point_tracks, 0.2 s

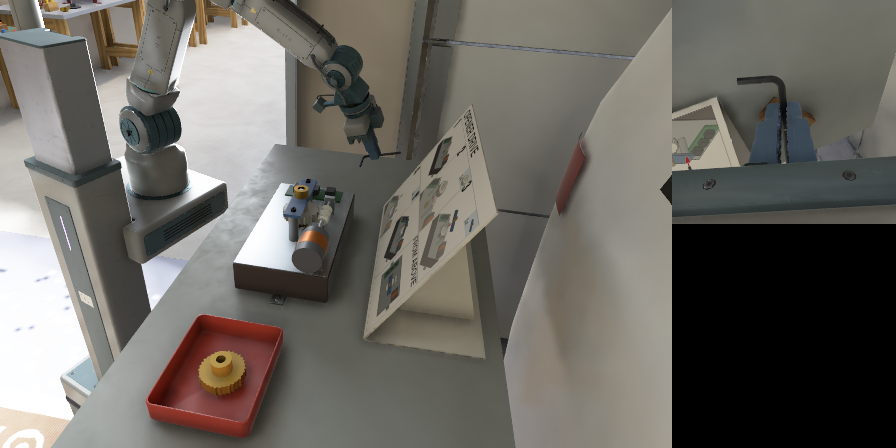R 90 -167 1102, 35 65 67, 26 -76 60, 5. Base. Camera 573, 5 -83 -55
0: (357.3, 109.3, 1.022)
1: (372.4, 154.9, 1.095)
2: (374.6, 147.8, 1.110)
base: (0.000, 0.000, 0.000)

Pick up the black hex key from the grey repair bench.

0: (340.5, 113.3, 0.971)
1: (364.4, 155.2, 1.048)
2: (366.9, 148.3, 1.058)
